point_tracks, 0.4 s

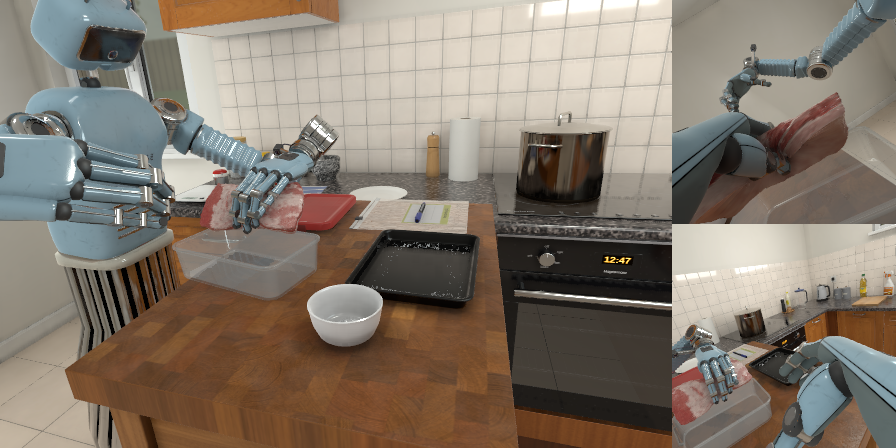R -267 -26 457, -15 37 92, 97 -14 21, 108, tips 16 23 126, 25 155 127, 7 155 127, -11 156 122, -28 156 103. L -151 -11 778, -18 98 13, 41 -4 91, 10, tips 22 -104 114, 28 -132 133, 6 -129 137, -12 -132 123, -28 -154 104. Camera 339, -6 -94 -33
0: (42.3, 140.1, 0.347)
1: (33.2, 207.7, 0.443)
2: (157.6, 192.8, 0.470)
3: (0.016, 0.023, 0.126)
4: (0.025, 0.155, 0.127)
5: (0.007, 0.155, 0.127)
6: (-0.011, 0.156, 0.122)
7: (-0.028, 0.156, 0.103)
10: (266.2, 154.6, 0.763)
11: (260.8, 216.9, 0.792)
12: (251.6, 217.4, 0.765)
13: (0.022, -0.104, 0.114)
14: (0.028, -0.132, 0.133)
15: (0.006, -0.129, 0.137)
16: (-0.012, -0.132, 0.123)
17: (-0.028, -0.154, 0.104)

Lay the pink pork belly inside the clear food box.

0: (40.3, 140.9, 0.346)
1: (31.7, 208.4, 0.442)
2: (156.5, 193.3, 0.469)
10: (251.0, 177.6, 0.740)
11: (249.1, 239.7, 0.776)
12: (242.2, 241.6, 0.758)
13: (0.023, -0.113, 0.107)
14: (0.026, -0.116, 0.134)
15: (0.006, -0.126, 0.137)
16: (-0.012, -0.127, 0.123)
17: (-0.029, -0.155, 0.104)
